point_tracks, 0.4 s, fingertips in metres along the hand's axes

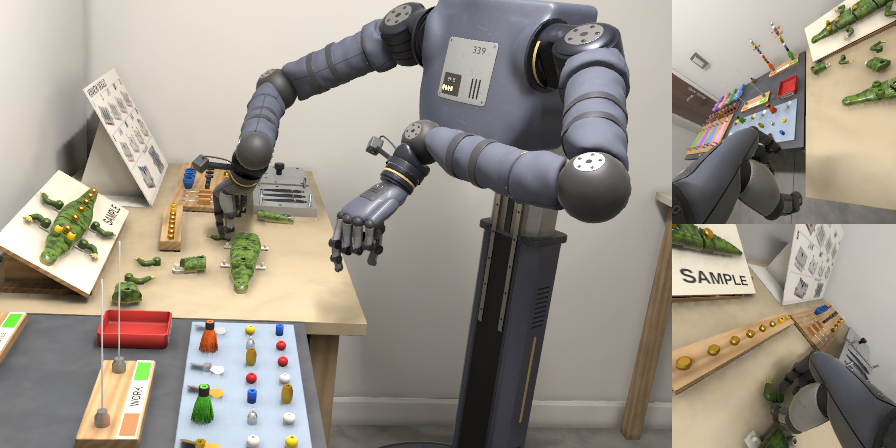R -234 15 1622, -8 95 30, -47 -30 83, 11, tips 15 29 124, 15 66 125, 7 43 74, -10 40 66, -22 39 59. L 32 60 1263, -9 95 29, 81 -11 58, 34, tips 15 -13 124, 15 -80 125, 6 -43 74, -10 -41 66, -21 -39 60. Base. Camera 527, 9 -95 -29
0: (225.8, 174.8, 1.586)
1: (226.2, 232.5, 1.609)
2: (221.1, 228.1, 1.635)
3 thumb: (0.015, 0.029, 0.124)
4 index: (0.015, 0.066, 0.125)
5 middle: (0.007, 0.043, 0.074)
6 ring: (-0.010, 0.040, 0.066)
7 little: (-0.022, 0.039, 0.059)
10: (361.8, 188.8, 1.227)
11: (367.7, 257.5, 1.278)
12: (341.5, 261.9, 1.247)
13 thumb: (0.015, -0.013, 0.124)
14 index: (0.015, -0.080, 0.125)
15 middle: (0.006, -0.043, 0.074)
16 ring: (-0.010, -0.041, 0.066)
17 little: (-0.021, -0.039, 0.060)
base: (0.000, 0.000, 0.000)

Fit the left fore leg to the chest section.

0: (225.8, 174.7, 1.586)
1: (225.4, 231.8, 1.613)
2: (221.8, 228.7, 1.631)
3 thumb: (0.015, 0.036, 0.124)
4 index: (0.015, 0.060, 0.125)
7 little: (-0.021, 0.039, 0.060)
13 thumb: (0.015, -0.012, 0.124)
15 middle: (0.006, -0.044, 0.073)
17 little: (-0.022, -0.039, 0.059)
